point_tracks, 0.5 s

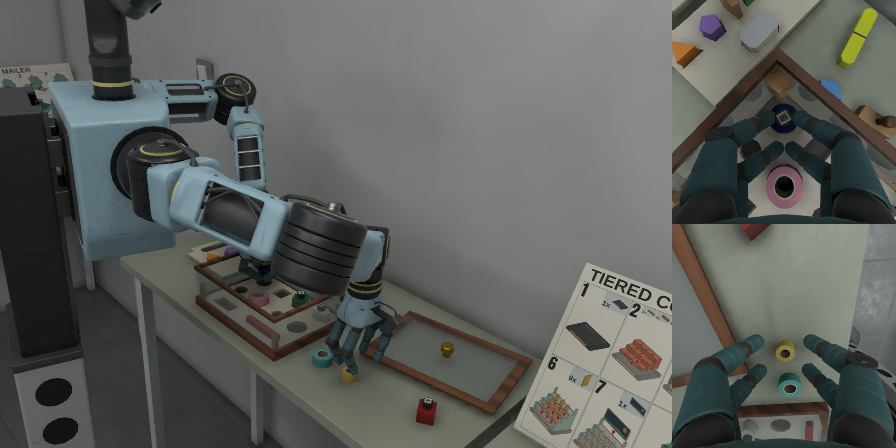R 41 237 1075, -5 92 40, -76 22 -61, 41, tips 19 -29 131, 19 28 131, -19 29 131, -19 -28 131. L -165 106 1361, 0 62 78, 100 7 -5, 16, tips 19 16 130, 19 -16 131, -19 -7 128, -19 9 128. Base. Camera 704, 4 -92 -40
0: (362.3, 297.2, 1.027)
1: (370.1, 349.3, 1.093)
2: (345.1, 361.5, 1.056)
3: (0.019, -0.029, 0.131)
4: (0.019, 0.028, 0.131)
5: (-0.019, 0.029, 0.131)
6: (-0.019, -0.028, 0.131)
10: (257.2, 237.6, 1.267)
11: (270.1, 270.2, 1.360)
12: (254.6, 269.0, 1.362)
13: (0.019, 0.016, 0.130)
14: (0.019, -0.016, 0.131)
15: (-0.019, -0.007, 0.128)
16: (-0.019, 0.009, 0.128)
base: (0.000, 0.000, 0.000)

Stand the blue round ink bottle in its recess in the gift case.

0: (362.3, 297.2, 1.027)
1: (370.2, 349.4, 1.093)
2: (345.1, 361.5, 1.056)
3: (0.019, -0.028, 0.131)
5: (-0.019, 0.028, 0.131)
10: (256.6, 243.2, 1.274)
11: (266.3, 274.9, 1.368)
12: (257.3, 274.2, 1.369)
13: (0.019, 0.009, 0.128)
14: (0.019, -0.006, 0.127)
16: (-0.019, 0.009, 0.127)
